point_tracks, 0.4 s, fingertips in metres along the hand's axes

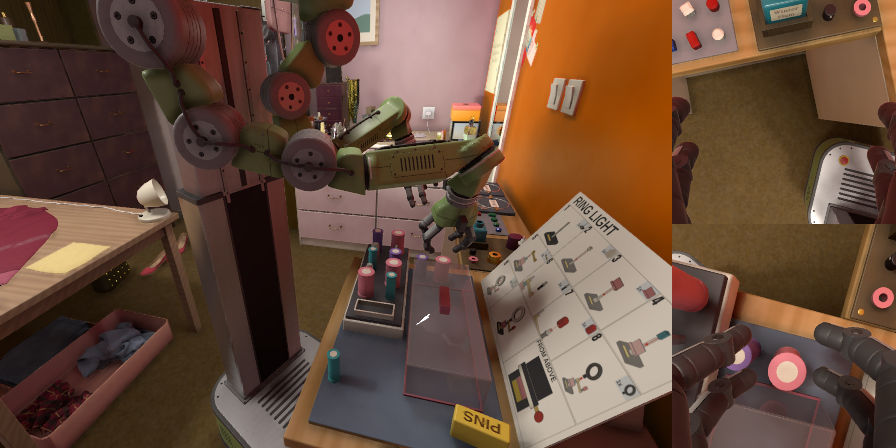R 262 46 762, 1 66 75, 100 -3 1, 43, tips 18 -30 147, 18 29 146, -18 30 146, -18 -29 146. L 272 -97 952, 41 88 25, -46 44 -77, 126, tips 18 74 147, 18 -74 147, -18 -74 147, -18 74 147. Base. Camera 495, -3 -89 -45
0: (454.9, 207.8, 0.672)
1: (428.5, 242.1, 0.762)
2: (453.9, 241.4, 0.762)
3 thumb: (0.018, -0.030, 0.147)
4 index: (0.018, 0.029, 0.146)
5 middle: (-0.018, 0.030, 0.146)
6 ring: (-0.018, -0.029, 0.146)
10: (409.6, 155.3, 0.922)
11: (417.1, 200.6, 0.896)
12: (428.7, 183.5, 1.008)
13 thumb: (0.018, 0.074, 0.147)
14 index: (0.018, -0.074, 0.147)
15 middle: (-0.018, -0.074, 0.147)
16 ring: (-0.018, 0.074, 0.147)
base: (0.000, 0.000, 0.000)

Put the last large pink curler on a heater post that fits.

0: (455.7, 209.3, 0.672)
1: (429.1, 243.9, 0.760)
2: (454.3, 242.5, 0.763)
10: (409.1, 155.2, 0.922)
11: (416.7, 200.5, 0.896)
12: (428.3, 183.3, 1.009)
